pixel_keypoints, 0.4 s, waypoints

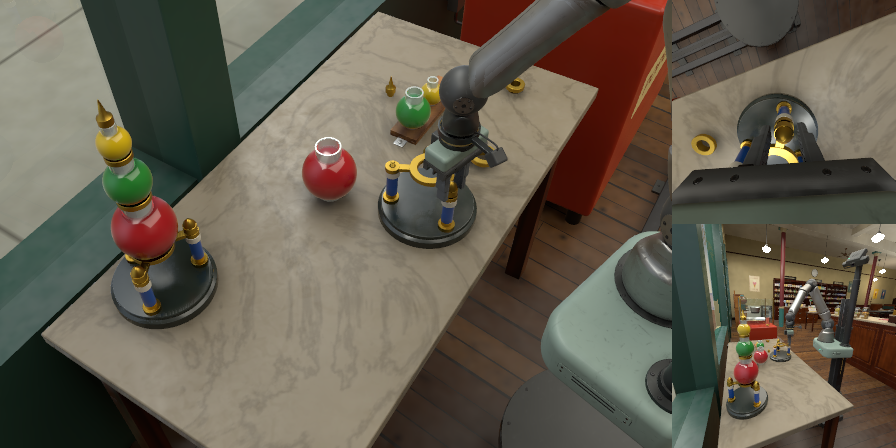R 207 -65 1278, 3 64 77, -75 53 -40, 34. Base. Camera 1085, -3 -64 -77

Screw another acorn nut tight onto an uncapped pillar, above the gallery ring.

R621372501617440495610449506 B500500500
